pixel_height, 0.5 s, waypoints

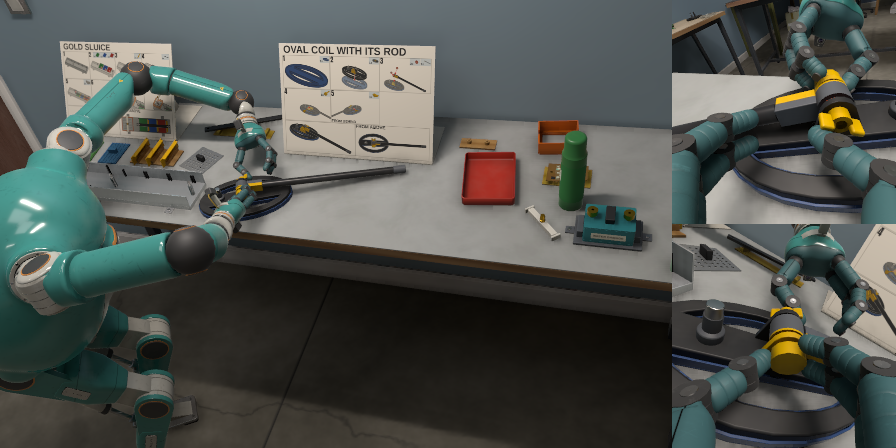R -451 1184 1378, 9 32 94, 89 -44 6, 21, tips 0 -17 145, 12 19 146, -12 21 146. L -408 1180 1461, 19 35 -92, -96 27 -10, 39, tips 0 28 146, 12 -28 146, -12 -28 146. Base. Camera 1234, -11 69 72, 99 16 0

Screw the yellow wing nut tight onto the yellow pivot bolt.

R239197043498500501485t500511496i500488496m500488496 L256168066499500500499t500500500i500500500m500500500 B500500500
